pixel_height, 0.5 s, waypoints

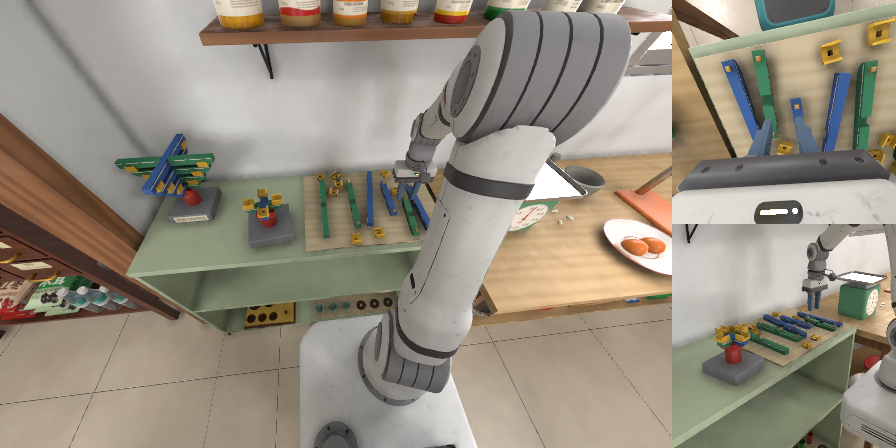R 226 510 525, 0 100 1, -100 0 -2, 32. Base. Camera 610, 0 78 62, 100 0 0

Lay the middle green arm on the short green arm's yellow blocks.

R411201062500499499500 B499500500
